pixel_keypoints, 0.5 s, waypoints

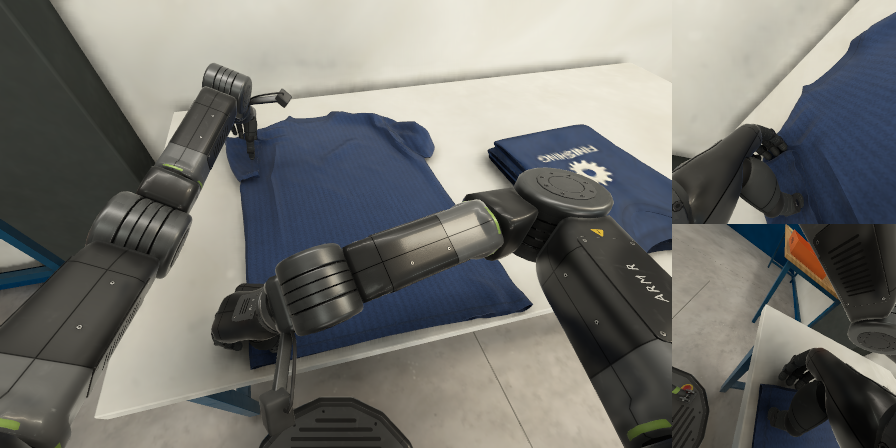R -122 182 421, 0 62 79, -99 -11 9, 41, tips 15 19 124, 21 75 125, 4 75 125, -13 76 122, -28 78 109. L -221 -208 725, -9 63 77, 18 77 -61, 65, tips 15 -7 124, 21 -87 125, 4 -87 125, -12 -87 121, -27 -88 110. Base. Head 0 43. Camera 465, 0 -61 -79

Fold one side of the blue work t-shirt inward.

R397636508441682506399673506t500500500i500499500m500500500r500500500l500500500 L408314500415397497416366503t500501500i500500500m500500500r500500500l500498500 B500500500
